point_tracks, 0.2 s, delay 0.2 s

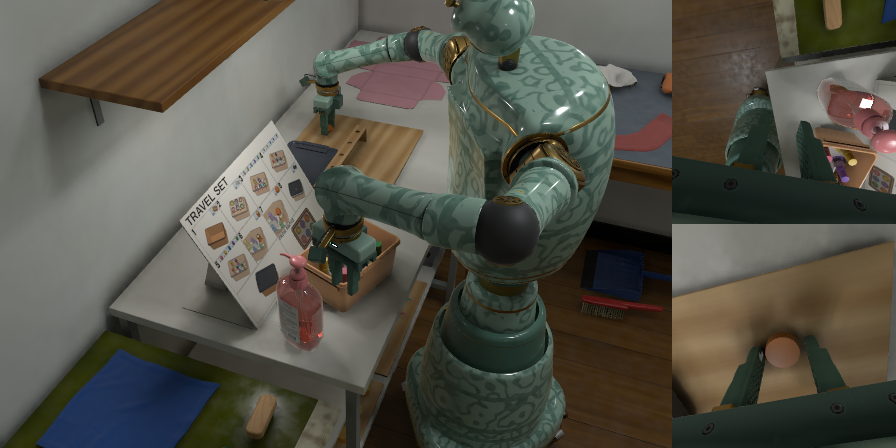R -25 -300 2112, 1 78 63, 37 -58 72, 43. L 16 106 1237, 3 78 63, -72 -42 55, 28. Base. Camera 1898, -2 -78 -63
0: (326.3, 91.1, 2.037)
1: (323.1, 131.1, 2.089)
2: (330.8, 121.2, 2.135)
10: (342.4, 230.7, 1.162)
11: (334.3, 275.6, 1.251)
12: (353.8, 288.0, 1.224)
base: (0.000, 0.000, 0.000)

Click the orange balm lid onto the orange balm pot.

0: (326.2, 91.3, 2.038)
1: (325.2, 128.3, 2.103)
2: (328.4, 124.2, 2.122)
10: (342.4, 230.8, 1.162)
11: (334.4, 275.7, 1.251)
12: (353.9, 288.1, 1.224)
